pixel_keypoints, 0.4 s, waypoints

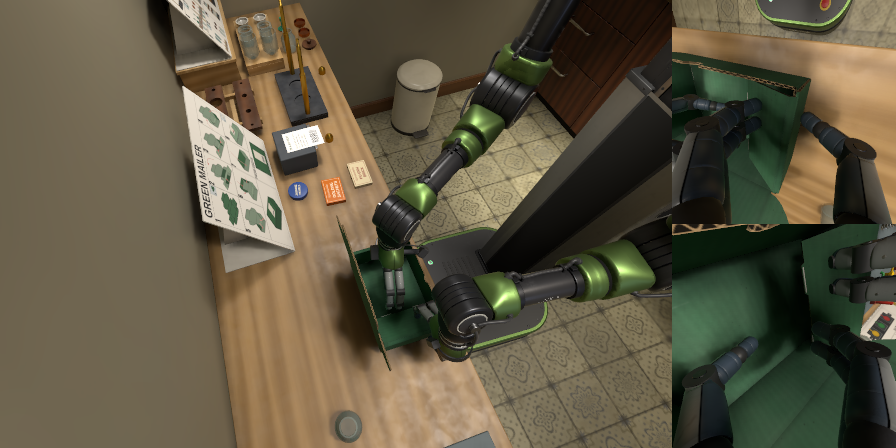R 132 170 809, 7 92 38, 3 38 -93, 59, tips 0 -38 146, 12 38 147, -12 37 146. L 207 233 750, -8 17 98, 32 94 -14, 43, tips 0 27 146, 12 -32 147, -12 -33 148. Base. Camera 1619, -4 -47 -88

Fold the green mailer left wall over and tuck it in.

R553539516550589524558624499t500477499i500500499m500500500 L603651547593673526583638539t500500500i500506500m500507499 B500500500
